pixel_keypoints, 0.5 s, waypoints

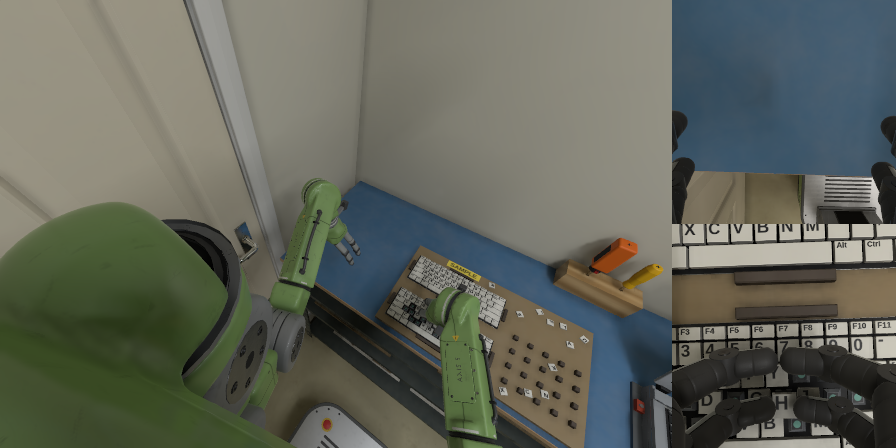R 304 278 765, 22 40 89, 80 45 -40, 1, tips 18 -11 129, 18 6 129, -18 13 131, -18 -14 131. L -5 67 818, 12 52 85, 81 44 -38, 126, tips 18 74 147, 18 -74 147, -18 -74 147, -18 74 147. Base. Camera 795, 0 -66 -75

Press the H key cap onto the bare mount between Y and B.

R609636504600639501604643506t500501500i500498499m500494496r500507496 L492502500 B500500500
